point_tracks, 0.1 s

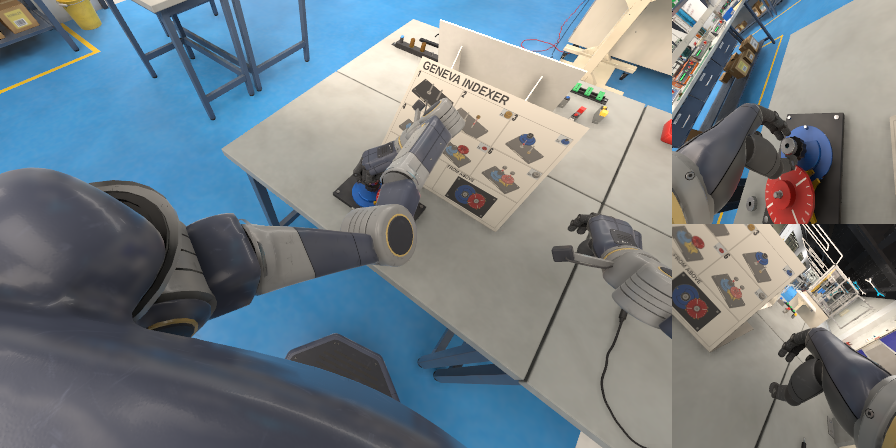R 517 38 583, 23 23 94, 39 -91 13, 43, tips 15 18 124, 24 76 125, 6 76 125, -10 40 66, -22 39 60. L 103 -124 736, 0 50 86, 100 6 -4, 32, tips 15 -23 124, 24 -70 125, 7 -71 125, -10 -40 66, -22 -39 59. Camera 661, 0 -50 -87
0: (615.2, 228.7, 0.469)
1: (569.3, 254.1, 0.579)
2: (577.1, 227.2, 0.587)
3: (0.015, 0.018, 0.124)
4: (0.024, 0.076, 0.125)
5: (0.006, 0.076, 0.125)
6: (-0.010, 0.040, 0.066)
7: (-0.022, 0.039, 0.060)
10: (378.7, 144.6, 0.632)
11: (382.0, 178.3, 0.735)
12: (362.9, 177.2, 0.737)
13: (0.015, -0.023, 0.124)
14: (0.024, -0.070, 0.125)
15: (0.007, -0.071, 0.125)
16: (-0.010, -0.040, 0.066)
17: (-0.022, -0.039, 0.059)

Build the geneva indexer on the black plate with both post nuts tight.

0: (615.3, 228.7, 0.469)
1: (569.5, 254.2, 0.579)
2: (577.2, 227.3, 0.587)
3: (0.016, 0.019, 0.124)
7: (-0.021, 0.039, 0.060)
10: (378.7, 144.6, 0.632)
11: (381.3, 178.3, 0.735)
12: (363.8, 177.2, 0.737)
13: (0.015, -0.027, 0.124)
14: (0.024, -0.067, 0.125)
15: (0.007, -0.067, 0.125)
